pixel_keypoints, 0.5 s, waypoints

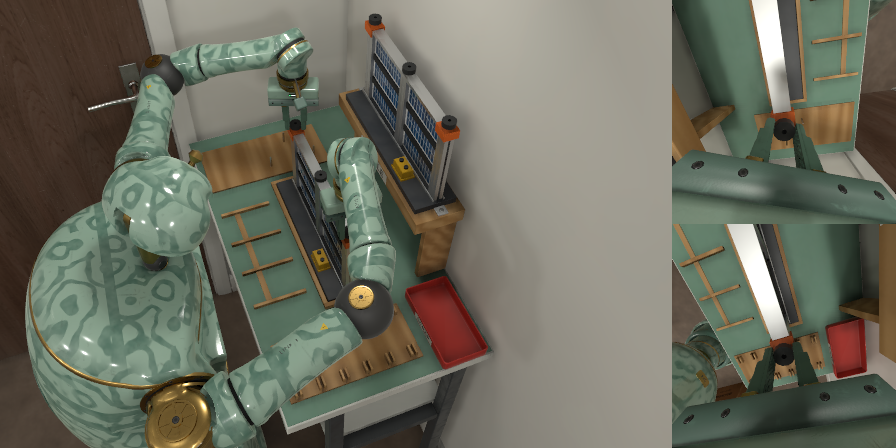R 28 14 1310, -1 62 79, 96 -22 19, 25. L -95 -235 1503, -1 61 79, -100 0 -1, 26. Base. Camera 1259, 1 -61 -79

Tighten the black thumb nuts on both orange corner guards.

R514451499499509502526507498 L456289498446346501472352496 B500500500
